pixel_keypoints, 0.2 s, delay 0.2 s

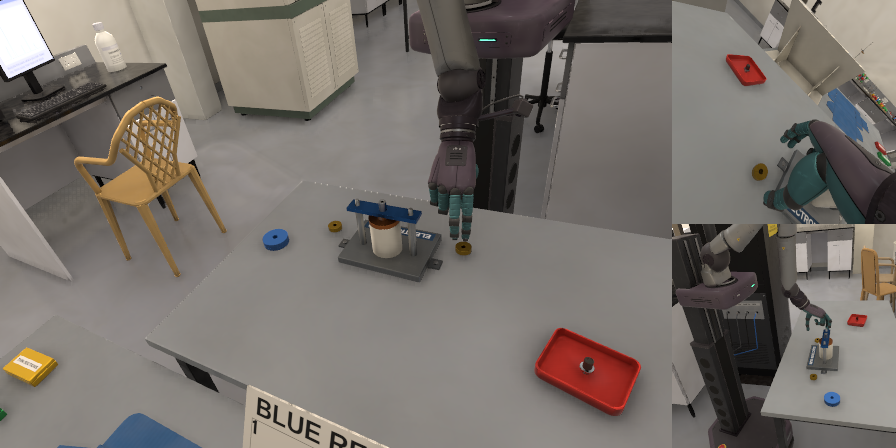R 228 -11 786, 15 79 59, -30 61 -74, 75, tips 15 2 124, 24 92 126, 6 92 126, -10 41 65, -21 38 59. Base. Camera 578, -15 -79 -60

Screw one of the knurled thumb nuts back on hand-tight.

R628439540626498534626543540t500500500i500500500m500500500r500500500l500501501 B500500500
